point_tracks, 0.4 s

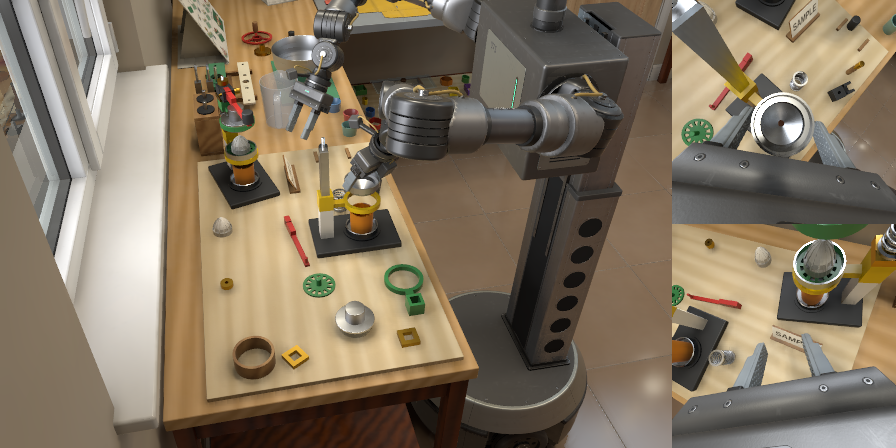R -102 -248 1695, -39 90 21, -70 -44 56, 49. L 62 -108 1487, -32 44 84, 75 -42 50, 83. Base. Camera 1046, -2 -77 -63
0: (314.0, 87.6, 1.670)
1: (305.4, 134.7, 1.676)
2: (288.1, 125.4, 1.715)
10: (380.9, 149.1, 1.387)
11: (377.4, 168.4, 1.513)
12: (345.1, 185.4, 1.461)
base: (0.000, 0.000, 0.000)

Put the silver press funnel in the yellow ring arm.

0: (314.0, 87.6, 1.669)
1: (305.4, 134.7, 1.675)
2: (288.1, 125.4, 1.714)
10: (381.0, 157.4, 1.401)
11: (377.1, 175.8, 1.527)
12: (346.6, 192.0, 1.479)
